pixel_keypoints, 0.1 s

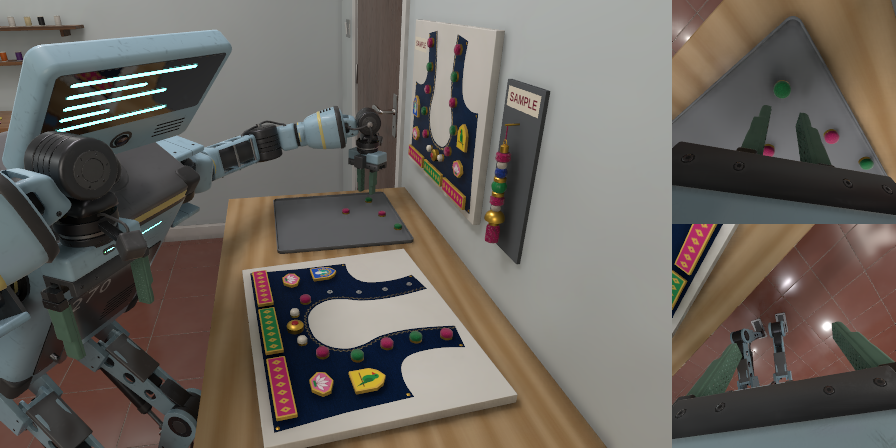R -288 123 615, 1 90 43, -36 41 -84, 110. L 95 -109 1464, 1 91 42, 75 27 -60, 32. Base. Camera 590, -1 -90 -43

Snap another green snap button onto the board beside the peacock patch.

R256517500 L532388511538447511525441511 B500500500
